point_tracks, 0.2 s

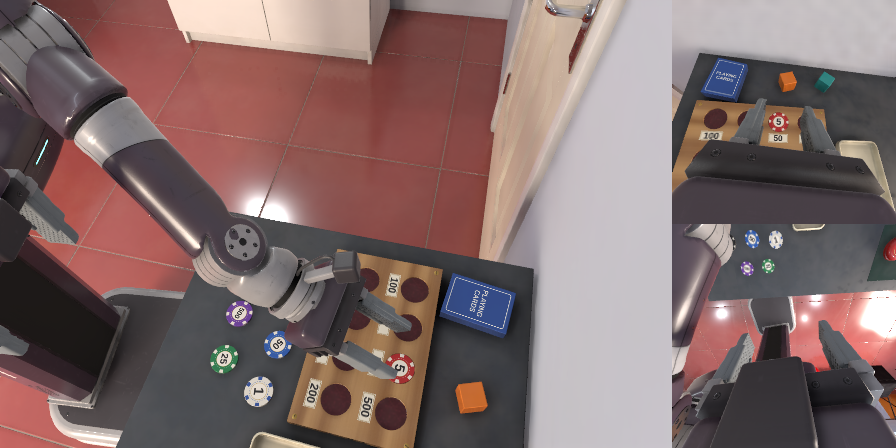R -263 52 423, 7 53 85, -13 85 -52, 94. L 64 146 584, 79 53 32, -35 81 -48, 49. Camera 1466, -7 -53 -85
0: (-78.1, 206.2, 0.322)
1: (58.7, 227.6, 0.453)
2: (-0.8, 348.3, 0.393)
10: (308.1, 297.6, 0.546)
11: (380.1, 373.4, 0.568)
12: (397.2, 319.5, 0.601)

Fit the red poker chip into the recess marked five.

0: (-78.9, 205.7, 0.322)
1: (58.0, 227.1, 0.453)
2: (-1.6, 347.8, 0.394)
10: (315.4, 316.1, 0.563)
11: (389.9, 387.3, 0.580)
12: (404.7, 333.3, 0.614)
